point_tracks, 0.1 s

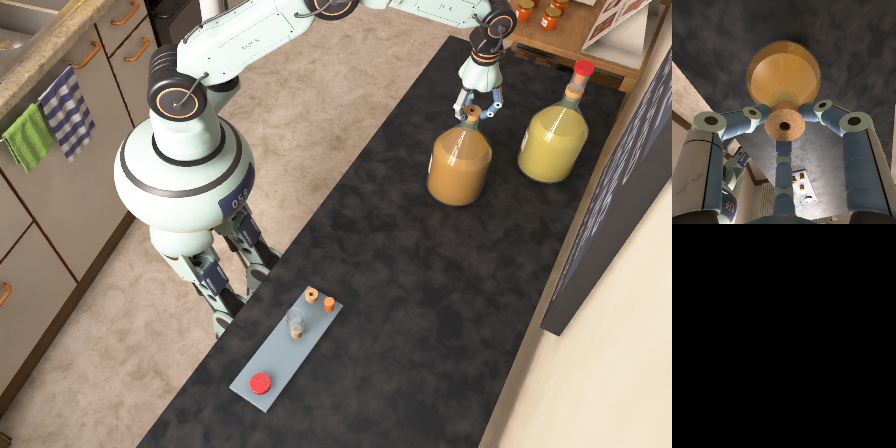R 321 -267 1362, 1 60 80, 14 79 -60, 34, tips 0 -24 145, 22 13 145, -22 13 145. Base. Camera 1945, 0 -60 -80
0: (480.9, 68.3, 1.266)
1: (468.1, 102.2, 1.378)
2: (474.6, 117.5, 1.346)
3: (0.000, -0.024, 0.145)
4: (0.022, 0.013, 0.145)
5: (-0.022, 0.013, 0.145)
base: (0.000, 0.000, 0.000)

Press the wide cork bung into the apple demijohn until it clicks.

0: (480.4, 70.5, 1.271)
1: (468.5, 106.1, 1.378)
2: (473.2, 117.3, 1.355)
3: (0.000, 0.005, 0.129)
4: (-0.014, -0.009, 0.120)
5: (0.015, -0.008, 0.119)
